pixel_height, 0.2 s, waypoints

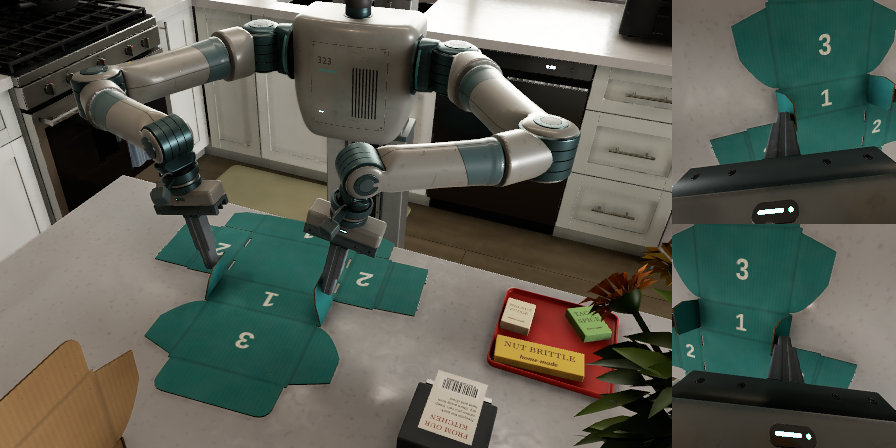R -235 745 924, 19 98 -6, -93 20 30, 0. L -8 745 853, -19 98 6, -93 -21 30, 0. Base. Camera 808, 0 58 82, 100 -1 0

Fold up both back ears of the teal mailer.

R225270044500500499500 L313290043500500501501 B500500500
